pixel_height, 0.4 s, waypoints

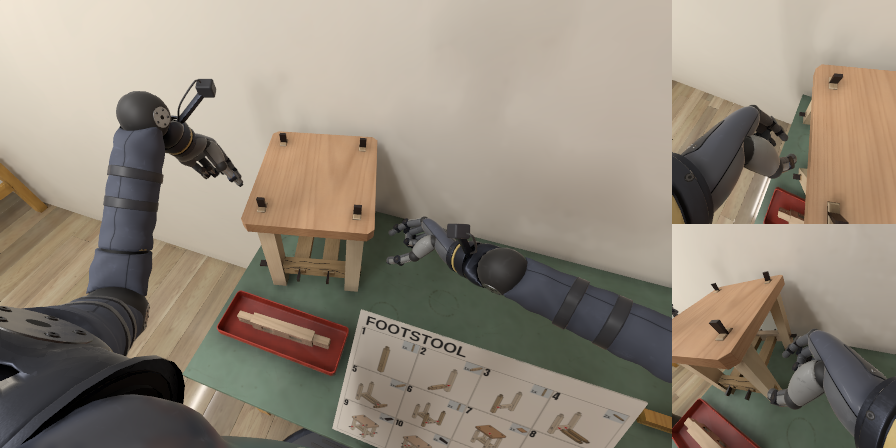R 121 544 379, -76 64 12, 17 1 99, 37, tips 15 11 124, 15 82 126, 6 44 74, -10 41 66, -21 39 60. L -216 473 508, 54 83 -15, 33 -38 -87, 13, tips 15 -28 124, 16 -67 125, 6 -44 74, -10 -40 66, -21 -39 59. Base. Head 22 51. Camera 769, 0 78 62, 100 0 0

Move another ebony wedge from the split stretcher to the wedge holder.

R374239214501493500499t500500500i500500500m500500499r500500500l500500500 L235200244482479481487t500491498i501509498m500500499r500500499l500500500
